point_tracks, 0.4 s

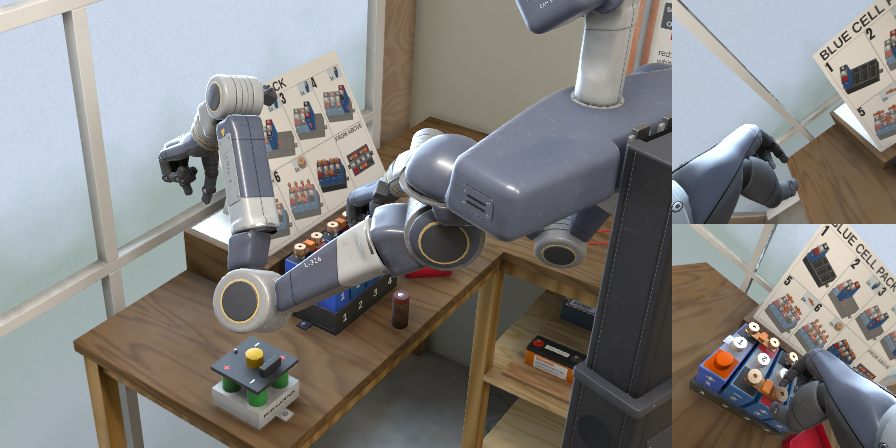R 57 25 1760, -1 85 52, -80 -32 51, 13, tips 16 27 124, 16 65 125, 7 45 70, -10 42 62, -21 41 56. L -231 -54 1542, -1 85 52, 78 34 -52, 14, tips 15 -26 125, 15 -67 125, 6 -44 74, -10 -40 66, -22 -39 59. Base. Camera 1085, 1 -85 -52
0: (367.1, 180.6, 1.697)
1: (372.3, 239.0, 1.751)
2: (358.2, 233.3, 1.768)
3: (0.016, 0.027, 0.124)
4: (0.016, 0.065, 0.125)
5: (0.007, 0.045, 0.070)
6: (-0.010, 0.042, 0.062)
7: (-0.021, 0.041, 0.056)
10: (190.8, 125.2, 1.479)
11: (202.8, 194.0, 1.533)
12: (188.5, 187.5, 1.550)
13: (0.015, -0.026, 0.125)
14: (0.015, -0.067, 0.125)
15: (0.006, -0.044, 0.074)
16: (-0.010, -0.040, 0.066)
17: (-0.022, -0.039, 0.059)
base: (0.000, 0.000, 0.000)

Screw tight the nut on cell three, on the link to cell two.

0: (367.3, 180.4, 1.698)
1: (370.2, 237.9, 1.754)
2: (360.6, 234.0, 1.766)
3: (0.001, 0.035, 0.124)
4: (0.030, 0.057, 0.124)
5: (0.007, 0.045, 0.069)
10: (190.8, 125.1, 1.479)
11: (202.9, 193.9, 1.533)
12: (188.6, 187.4, 1.551)
13: (0.016, -0.026, 0.125)
17: (-0.021, -0.039, 0.059)
